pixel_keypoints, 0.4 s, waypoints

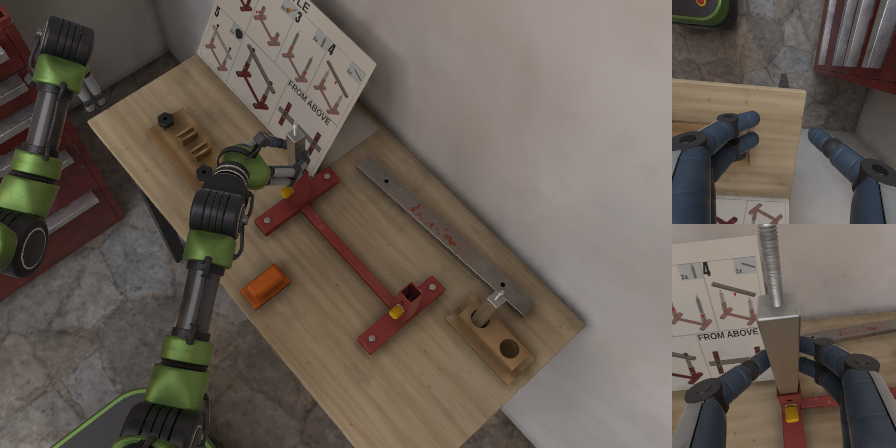R -76 -129 1222, 68 -29 68, 62 72 -31, 19, tips 0 -18 145, 12 18 147, -12 18 147. L -502 -261 1347, -4 41 91, -64 -71 29, 47, tips 0 32 145, 12 -32 146, -12 -32 146. Base. Camera 1270, 4 -41 -91

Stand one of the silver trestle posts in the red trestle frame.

R408419509454391507462405511t500520492i500481493m500481493 L231247500240287501260322499t500501500i500501500m500500500 B500500500
